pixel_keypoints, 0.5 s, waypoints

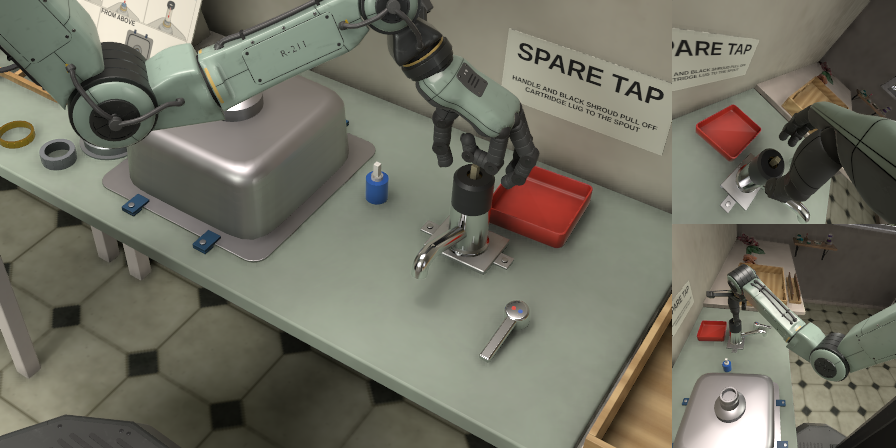R 187 -80 1261, 3 72 69, 92 25 -29, 69, tips 19 12 148, 31 100 150, 8 100 150, -13 48 79. Camera 974, -1 -72 -69

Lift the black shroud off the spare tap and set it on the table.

R645328524603423523670448523t500499500i500500500m500500500r500500500
